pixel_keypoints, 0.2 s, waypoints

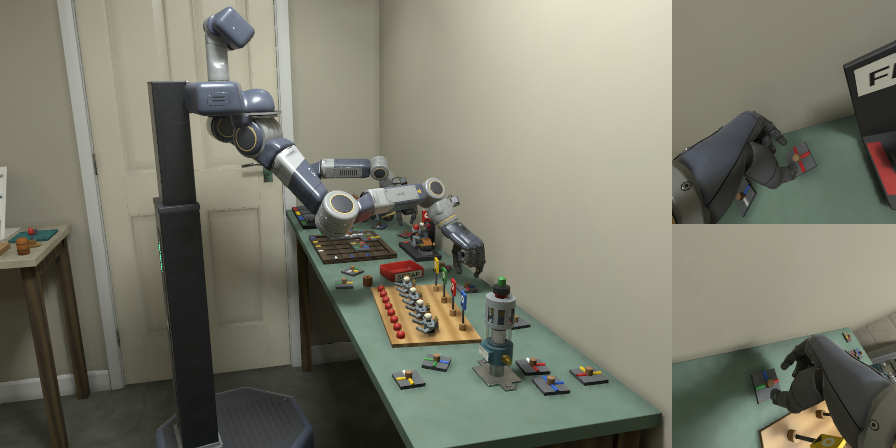R 360 128 1491, 2 97 25, 79 14 -59, 20, tips 14 22 125, 15 71 126, 6 44 74, -10 40 66, -21 39 60. L 260 -10 2018, 2 97 25, -84 15 -52, 20, tips 15 -23 125, 15 -72 126, 6 -44 74, -10 -41 66, -21 -39 60. Base. Camera 566, -2 -97 -25

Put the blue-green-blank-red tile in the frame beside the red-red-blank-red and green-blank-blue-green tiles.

R632505501621566502638570499t500500500i500500500r500500499l501500499 L569447500564497499574493501t500500500i500500500m500500499r500500500l500500500 B500500500
